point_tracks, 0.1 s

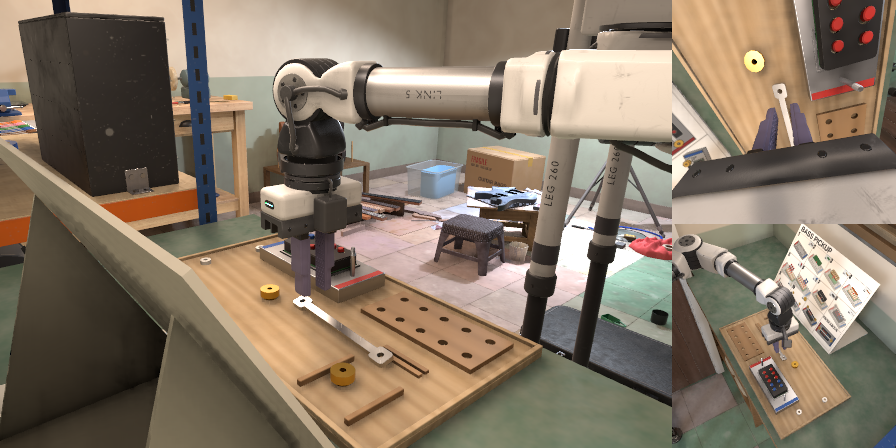R -28 70 614, -1 95 32, 80 -19 57, 19. Camera 316, 1 -95 -32
0: (311.6, 184.4, 0.576)
1: (298.6, 285.2, 0.603)
2: (325.2, 277.1, 0.625)

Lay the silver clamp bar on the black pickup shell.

0: (311.6, 189.1, 0.578)
1: (298.6, 289.4, 0.605)
2: (325.2, 281.1, 0.627)
